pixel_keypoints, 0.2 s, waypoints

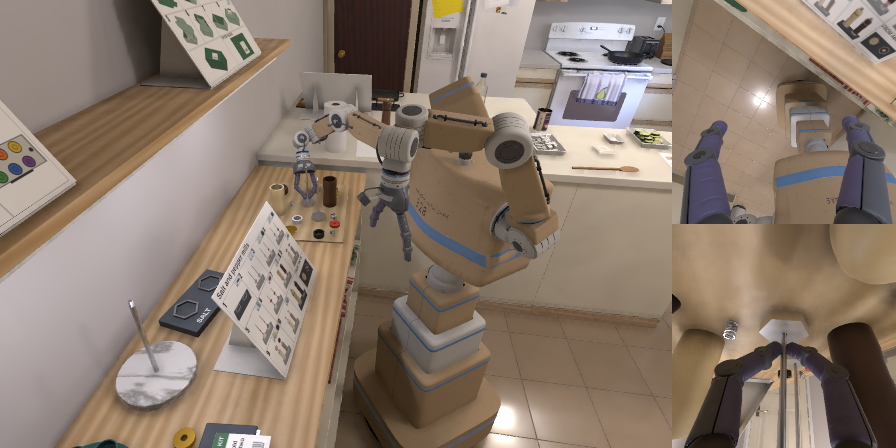R -120 -119 1698, 11 99 -3, 98 -11 16, 2, tips 0 -10 146, 0 9 146. L 126 33 954, 0 83 56, -45 -50 74, 126, tips 0 75 146, 0 -74 147. Base. Camera 902, 1 -83 -56

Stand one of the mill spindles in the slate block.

R467412498469455499471454497t500507497i500488495 L556453500536496500570545500 B500500500
